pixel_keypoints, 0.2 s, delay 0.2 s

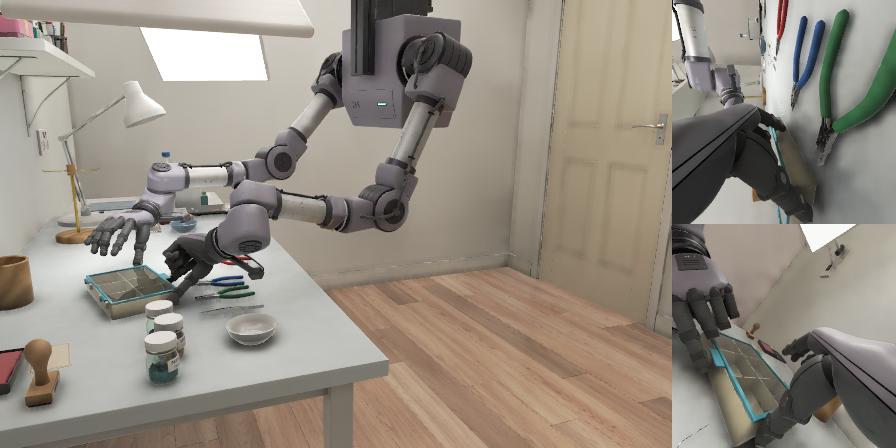R -446 77 1054, -8 91 -42, -10 -42 -90, 96, tips 15 -12 123, 26 105 124, 5 106 125, -16 106 122, -40 102 103. L -331 125 993, -73 68 -9, 37 28 -88, 71, tips 15 12 123, 26 -104 124, 5 -43 75, -11 -40 66, -27 -38 60. Base. Camera 1108, 0 -97 -23

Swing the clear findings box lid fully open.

R303478494t500500500r500500500 L375530506332603511330579501t500500500i500500500m500500500r500500500l500500500
